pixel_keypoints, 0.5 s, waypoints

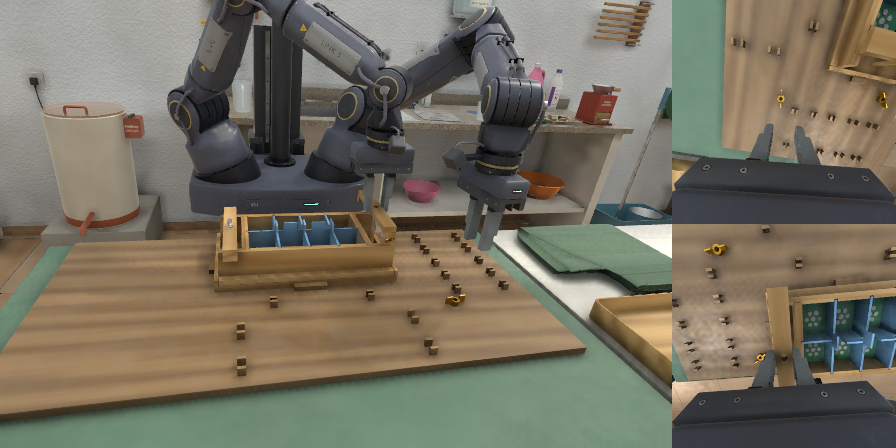R 79 -37 820, -7 90 43, -97 3 -22, 23. L 241 23 707, -7 90 43, -32 -43 84, 30. Base. Camera 452, 7 -90 -43

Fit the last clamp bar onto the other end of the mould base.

R545388503543476499533476506 L657418500 B500500500
